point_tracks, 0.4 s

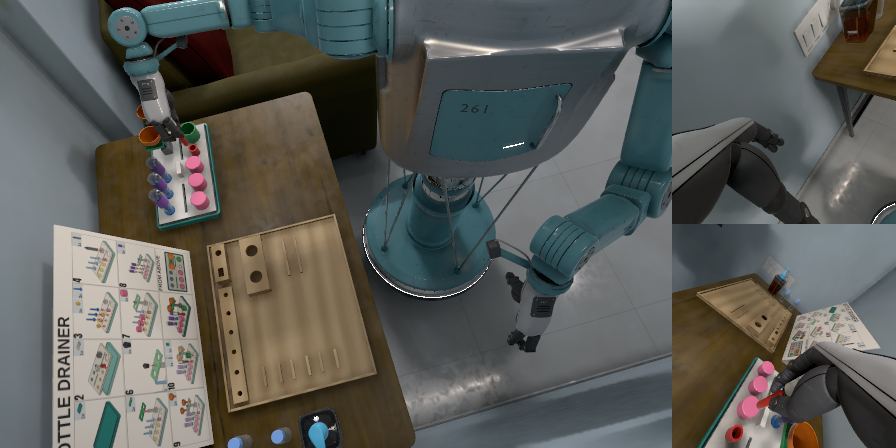R -356 -209 990, 8 38 92, 11 91 -39, 3, tips 15 38 124, 24 56 126, 6 56 125. L 326 157 818, 7 11 99, -3 -99 11, 96, tips 15 12 123, 21 -106 124, 4 -106 125. Base. Camera 1717, -7 -39 -92
0: (150.4, 93.9, 0.879)
1: (175.4, 124.7, 0.994)
2: (175.1, 133.3, 0.985)
3: (0.015, 0.038, 0.124)
4: (0.024, 0.056, 0.126)
5: (0.006, 0.056, 0.125)
10: (537.2, 314.1, 0.699)
11: (509.7, 276.4, 0.825)
12: (514.4, 340.4, 0.812)
13: (0.015, 0.012, 0.123)
14: (0.021, -0.106, 0.124)
15: (0.004, -0.106, 0.125)
base: (0.000, 0.000, 0.000)

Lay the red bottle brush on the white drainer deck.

0: (152.3, 89.4, 0.907)
1: (176.4, 120.0, 1.022)
2: (176.2, 127.3, 1.014)
3: (0.016, 0.048, 0.121)
4: (0.022, 0.050, 0.123)
5: (0.006, 0.052, 0.123)
10: (537.2, 314.3, 0.699)
11: (509.7, 276.6, 0.824)
12: (514.4, 340.6, 0.811)
